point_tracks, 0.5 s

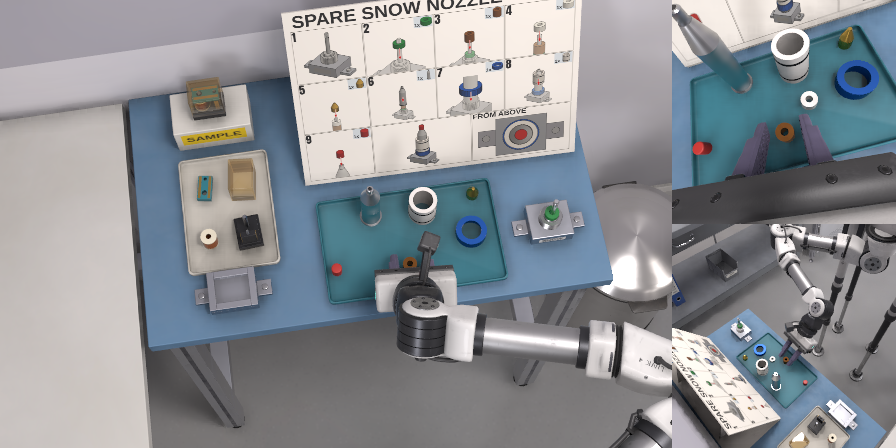R 110 57 1657, -1 -35 94, 100 -7 -1, 36. Camera 2465, -4 -35 -94
0: (415.8, 294.4, 1.544)
1: (390.5, 262.7, 1.657)
2: (428.2, 260.1, 1.657)

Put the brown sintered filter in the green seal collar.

0: (415.8, 295.9, 1.551)
1: (397.5, 263.6, 1.664)
2: (421.0, 262.0, 1.663)
